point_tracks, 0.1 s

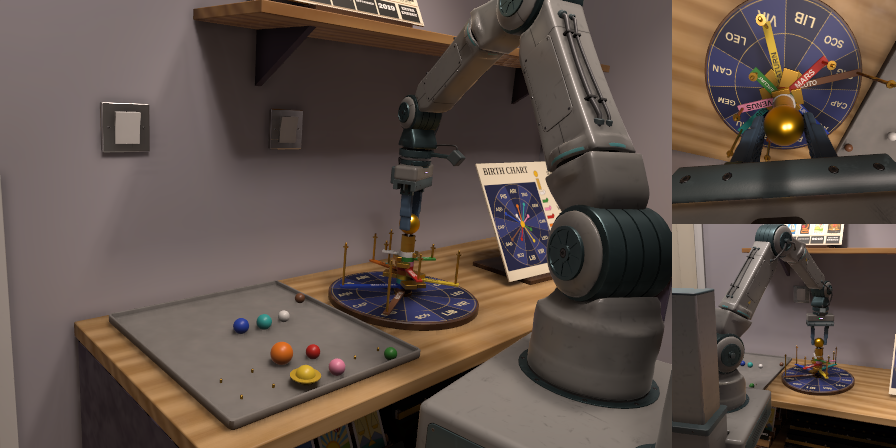R 153 -4 1185, -7 97 22, -45 17 -88, 42. Base. Camera 423, 6 -97 -22
0: (414.1, 163.8, 1.158)
1: (413.4, 218.8, 1.212)
2: (403.3, 223.6, 1.157)
base: (0.000, 0.000, 0.000)

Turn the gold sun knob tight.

0: (413.8, 163.8, 1.158)
1: (418.4, 220.4, 1.199)
2: (397.6, 222.0, 1.169)
